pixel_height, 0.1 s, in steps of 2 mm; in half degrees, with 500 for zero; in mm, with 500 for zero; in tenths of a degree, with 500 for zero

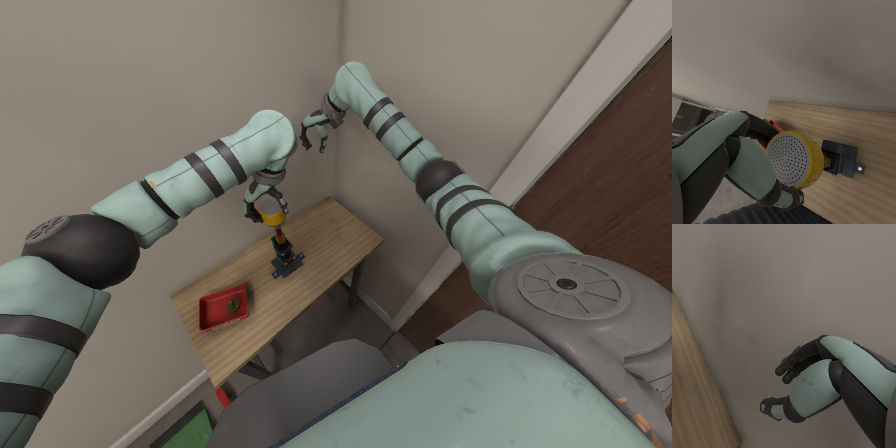R -53 364 574, 0 100 0, -90 0 43, 30, tips 12 18 105, 18 60 105, 4 60 106. L -143 406 363, 30 95 6, 94 -30 18, 53, tips 3 -9 103, 15 -77 105, 2 -73 105. Base. Camera 1445, 2 78 63, 100 -2 0

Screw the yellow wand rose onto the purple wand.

R314146540500500500499t500500500i500500500m500500500 L272209519501496499501t502501500i501499500m501499500 B500500500
